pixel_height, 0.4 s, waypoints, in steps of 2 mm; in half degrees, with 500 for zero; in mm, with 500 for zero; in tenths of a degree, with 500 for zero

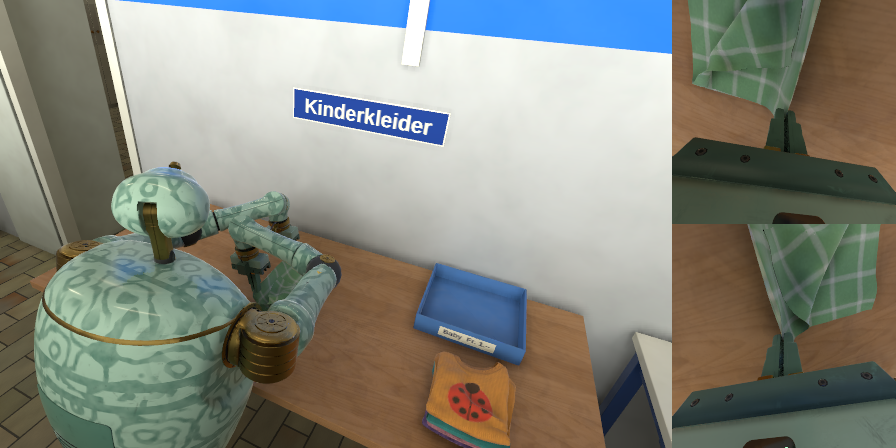R -199 796 930, 16 99 -6, 90 -17 -41, 3. L -124 797 1097, 17 98 -7, -90 18 40, 3. Base. Camera 1665, 3 51 86, 100 -6 0

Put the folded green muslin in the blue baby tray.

R268255510513500520499 L298227509499500492497 B500500500
